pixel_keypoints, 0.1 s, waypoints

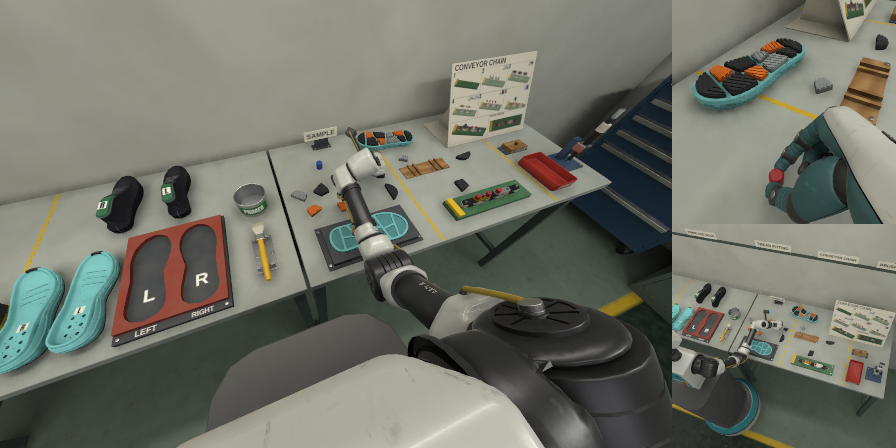R 100 -210 837, -31 6 95, 85 -42 31, 4, tips 15 32 124, 16 58 125, 6 44 71, -10 40 63, -21 39 56. Base. Camera 601, 1 -57 -82

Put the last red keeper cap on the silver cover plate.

R560391452541409463544408458t500507499i500495499m500500496r500500497l500500498 B500500500
